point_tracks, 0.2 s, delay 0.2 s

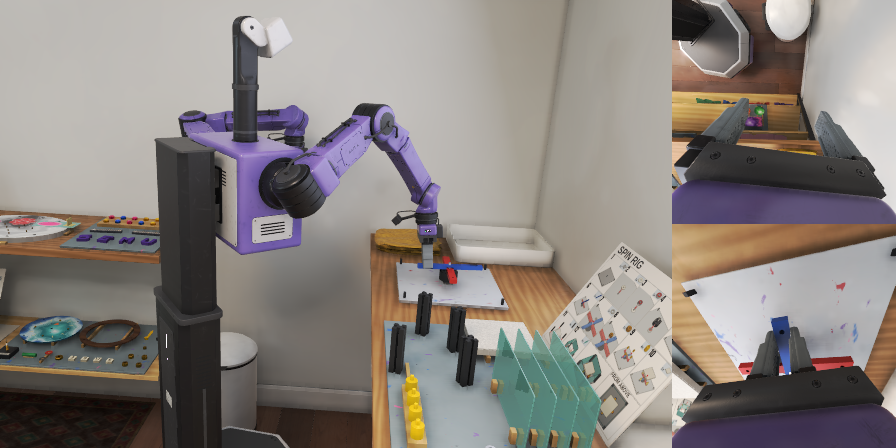R 273 116 1722, 5 98 18, 6 -18 98, 19. L -147 -149 1982, -5 96 29, 21 -27 94, 94. Base. Camera 666, 5 -96 -29
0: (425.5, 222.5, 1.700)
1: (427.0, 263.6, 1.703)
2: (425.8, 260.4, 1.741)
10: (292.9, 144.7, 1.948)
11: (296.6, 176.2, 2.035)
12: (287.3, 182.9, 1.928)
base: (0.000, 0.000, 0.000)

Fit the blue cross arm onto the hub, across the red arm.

0: (426.0, 223.6, 1.700)
1: (426.5, 264.0, 1.712)
2: (425.9, 262.3, 1.732)
10: (292.9, 144.7, 1.947)
11: (296.6, 176.2, 2.035)
12: (287.3, 182.9, 1.928)
